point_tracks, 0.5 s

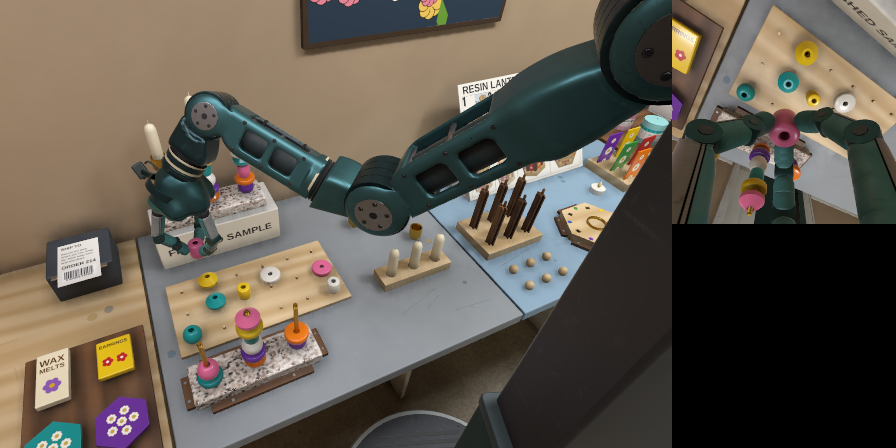R -243 35 743, -4 73 69, 88 -30 36, 21, tips 0 -18 151, 17 10 151, -16 9 151. Base. Camera 730, 3 -73 -68
0: (179.7, 189.0, 0.661)
1: (182.6, 246.9, 0.736)
2: (206.1, 239.4, 0.751)
3: (0.000, -0.018, 0.151)
4: (0.017, 0.010, 0.151)
5: (-0.016, 0.009, 0.151)
base: (0.000, 0.000, 0.000)

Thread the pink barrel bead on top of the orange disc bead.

0: (240.8, 206.7, 0.614)
1: (243.6, 266.5, 0.690)
2: (257.0, 258.9, 0.702)
3: (0.000, -0.005, 0.145)
4: (0.000, 0.000, 0.142)
5: (0.001, -0.001, 0.141)
